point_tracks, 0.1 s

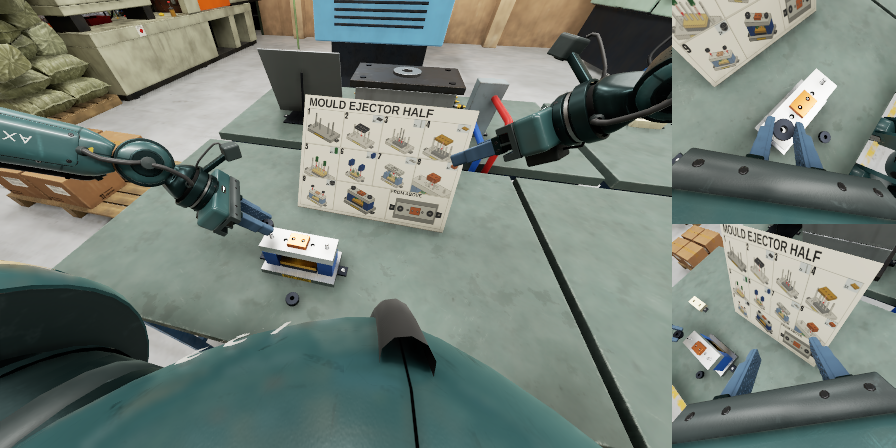R 242 -126 394, -39 3 92, 84 -40 37, 68. L -145 -2 459, 58 40 71, 30 71 -64, 26. Base. Head 13 48. Camera 1337, 0 -66 -75
0: (563.0, 120.5, 0.283)
1: (456.5, 158.8, 0.378)
2: (487.3, 144.7, 0.410)
10: (206.2, 193.4, 0.373)
11: (265.3, 230.4, 0.444)
12: (263.1, 214.4, 0.473)
base: (0.000, 0.000, 0.000)
head: (0.221, 0.846)

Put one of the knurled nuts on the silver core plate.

0: (562.7, 120.2, 0.283)
1: (456.2, 158.6, 0.377)
2: (487.1, 144.5, 0.410)
10: (207.4, 196.5, 0.378)
11: (265.3, 227.7, 0.457)
12: (264.4, 220.7, 0.470)
